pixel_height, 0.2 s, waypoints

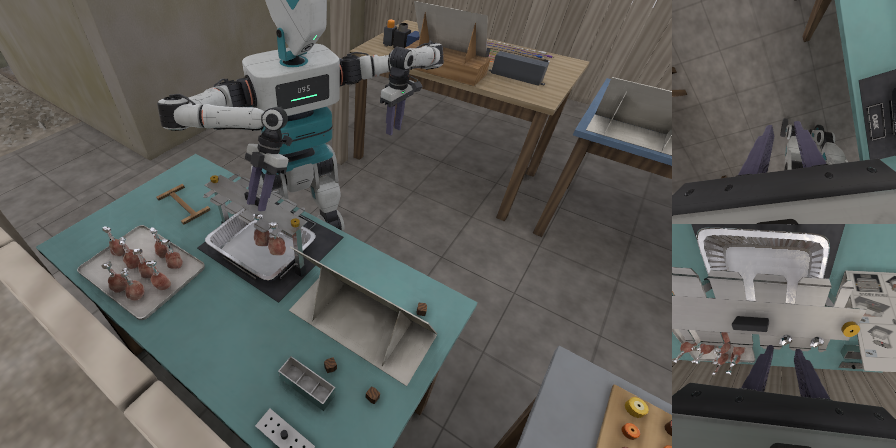R -244 805 906, -27 89 -37, 76 -4 -65, 39. L 207 790 1300, 0 100 0, -70 0 -71, 38. Base. Camera 1091, 0 70 71, 100 1 0

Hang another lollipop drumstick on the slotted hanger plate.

R242201302497531487500 L393128300500500500500 B500500500
